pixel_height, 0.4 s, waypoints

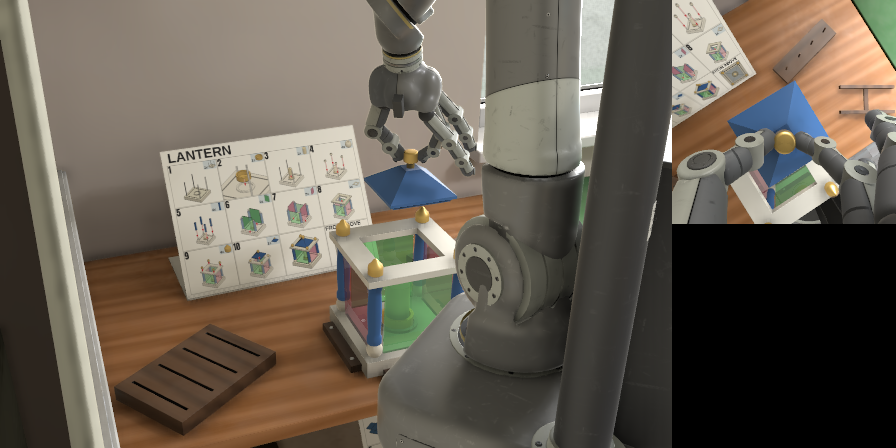R 120 483 1259, 12 94 33, 97 -3 -26, 18, tips 0 -21 175, 30 95 176, 0 20 177, -30 98 175. Base. Camera 793, 0 44 90, 100 1 0

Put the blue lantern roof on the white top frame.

R403183286499499500485t500518493i500500500m500473488r500500500 B500500500
